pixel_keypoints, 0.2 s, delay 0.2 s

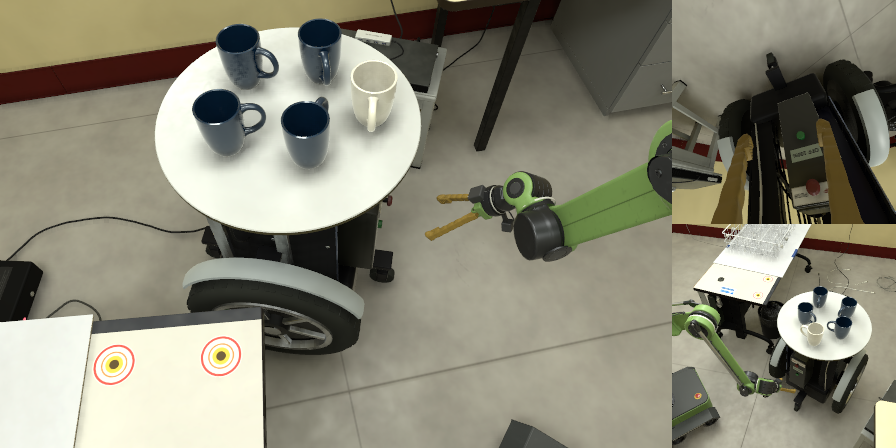R 249 -17 1310, -60 20 78, -35 81 -47, 96. Camera 1608, -1 -50 -86

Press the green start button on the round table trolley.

done
